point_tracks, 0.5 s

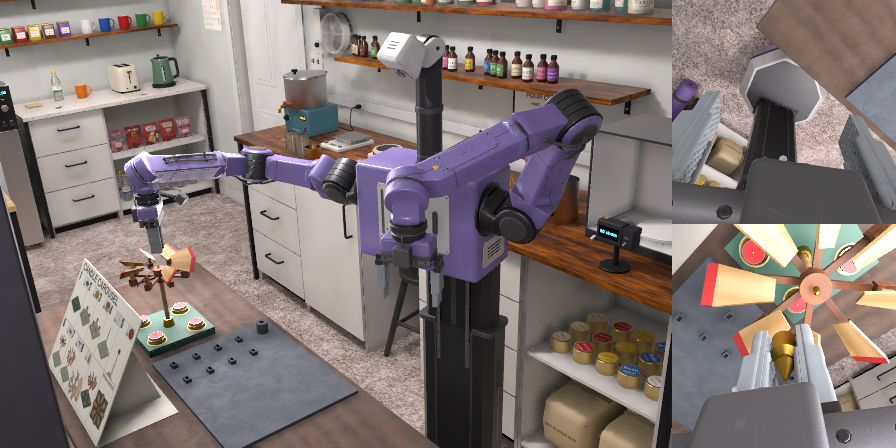R -468 59 1808, 7 93 37, -9 -36 93, 19. L 141 134 1313, 7 92 38, -91 -10 40, 94. Base. Camera 987, -7 -92 -38
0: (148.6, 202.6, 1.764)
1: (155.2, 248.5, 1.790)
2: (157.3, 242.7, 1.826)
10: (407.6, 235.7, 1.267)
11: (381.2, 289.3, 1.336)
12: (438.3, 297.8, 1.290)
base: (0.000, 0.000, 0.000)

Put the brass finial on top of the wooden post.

0: (147.8, 211.9, 1.807)
1: (154.5, 255.7, 1.839)
2: (156.1, 251.3, 1.866)
10: (407.6, 235.8, 1.267)
11: (381.2, 289.3, 1.336)
12: (438.3, 297.8, 1.290)
